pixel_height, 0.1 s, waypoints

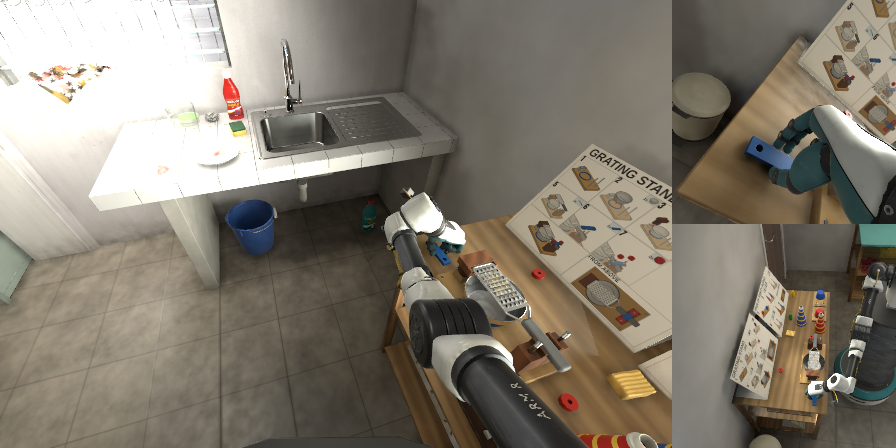R 298 641 549, 3 100 2, 95 -4 31, 23, tips 14 25 125, 24 62 126, 6 65 126, -10 40 66, -22 39 59. Base. Head -1 43. Camera 657, 0 70 71, 100 0 0

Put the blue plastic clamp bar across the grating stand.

R439250013498500500483t501503499i500498499m500494499r500500500l501500499 B501500500 E497500
